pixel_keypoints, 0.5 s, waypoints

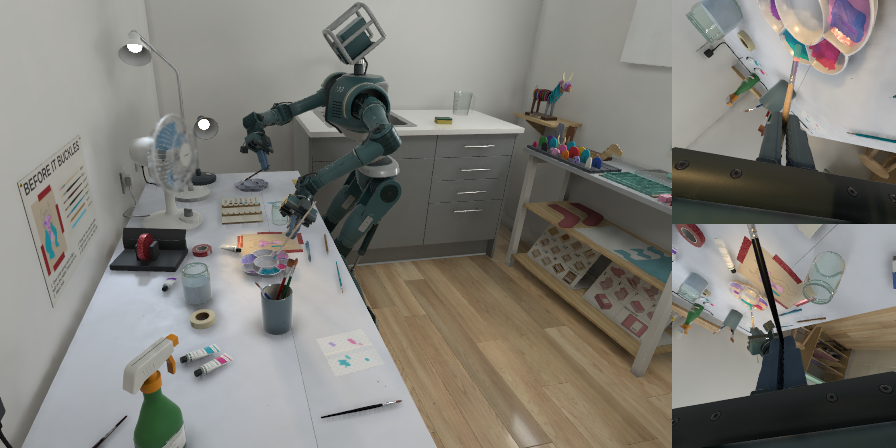R -262 -213 1598, 29 88 -38, 47 21 86, 3. L -135 29 1308, -18 73 -66, 79 50 35, 7. Base. Camera 685, 3 -91 -42

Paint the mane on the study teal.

R421373500428411503430413497 L458491473451537471446532473 B500499500
